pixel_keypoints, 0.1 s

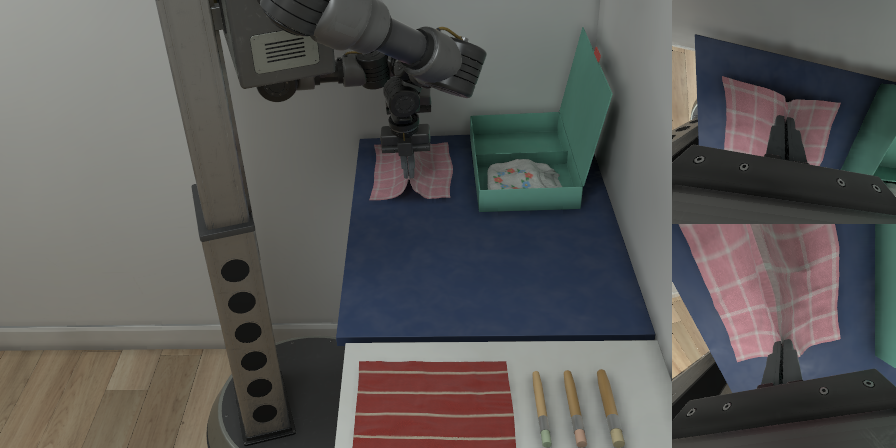R 174 -123 1941, 14 77 63, 99 -4 -16, 2. L 193 -234 2096, 13 76 64, 99 -4 -16, 2. Base. Camera 1093, -9 -81 -57

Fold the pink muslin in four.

R563349495565413495571412496 L566294496574354496568355495
